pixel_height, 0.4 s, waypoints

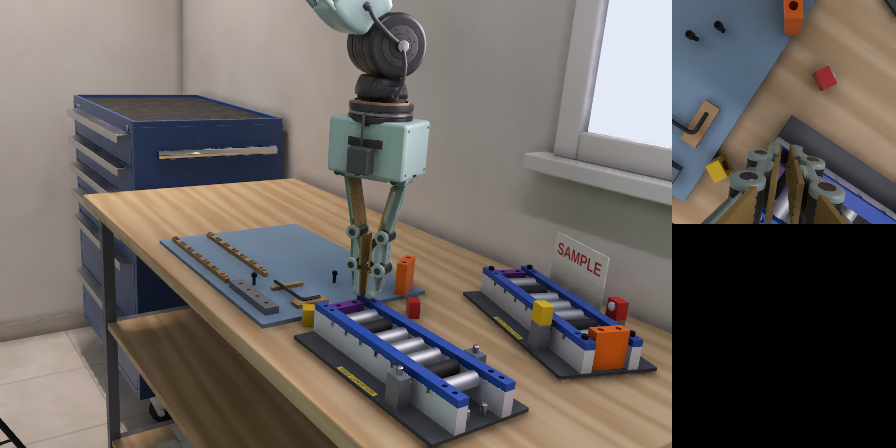R 68 349 930, 0 100 0, 86 0 -51, 8. Base. Camera 429, 2 27 96, 100 -6 0

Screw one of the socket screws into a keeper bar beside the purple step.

R368278081500552501492 B500500500
